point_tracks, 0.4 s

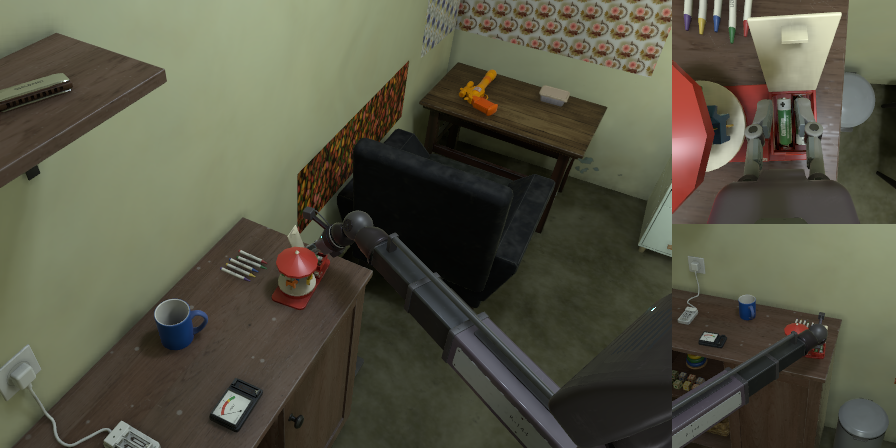R -75 74 1569, -66 36 67, 37 -62 70, 21. Camera 1163, 5 -74 -67
0: (336.5, 235.5, 1.489)
1: (303.4, 256.3, 1.555)
2: (309.7, 246.1, 1.584)

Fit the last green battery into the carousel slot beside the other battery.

0: (331.7, 233.7, 1.493)
1: (300.2, 251.6, 1.566)
2: (303.3, 246.7, 1.580)
